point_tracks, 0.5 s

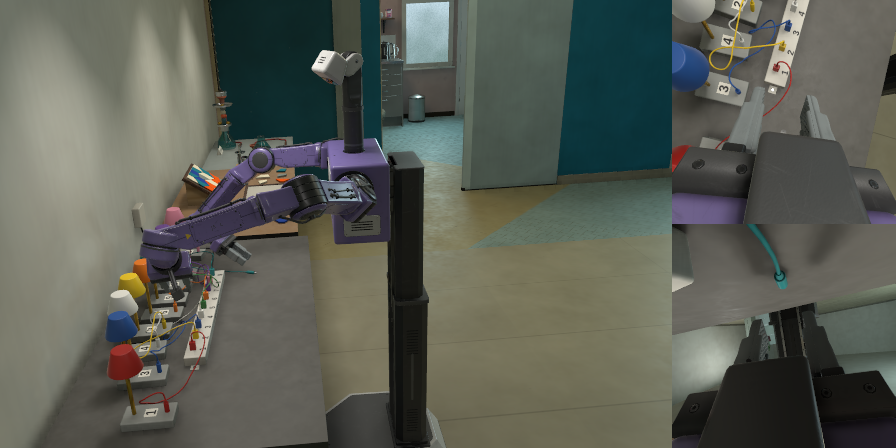R -333 125 2152, 81 58 -2, 27 -35 89, 38. L -390 147 1450, -6 49 87, 97 -16 16, 40. Base. Camera 1757, -4 -93 -36
0: (217.0, 238.1, 2.154)
1: (240.3, 260.7, 2.126)
2: (246.9, 254.1, 2.179)
10: (167.0, 261.9, 1.345)
11: (188.5, 280.9, 1.455)
12: (163.8, 285.2, 1.445)
base: (0.000, 0.000, 0.000)

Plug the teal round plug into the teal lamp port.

0: (221.0, 248.5, 2.169)
1: (244.9, 270.3, 2.147)
2: (250.1, 264.9, 2.188)
10: (167.0, 261.9, 1.346)
11: (188.5, 280.9, 1.455)
12: (163.8, 285.2, 1.445)
